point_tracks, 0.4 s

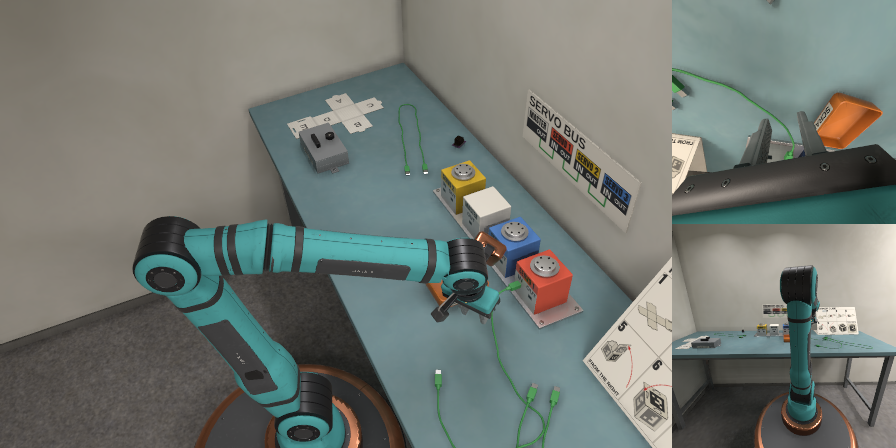R 304 196 1344, 28 53 80, -77 -37 51, 36. Base. Camera 2000, -12 -71 -69
0: (468.0, 287.8, 1.248)
1: (485.2, 318.0, 1.330)
2: (462.5, 306.8, 1.359)
base: (0.000, 0.000, 0.000)

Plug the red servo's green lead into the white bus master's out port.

0: (444.1, 330.1, 1.198)
1: (458.7, 352.3, 1.292)
2: (432.1, 349.1, 1.305)
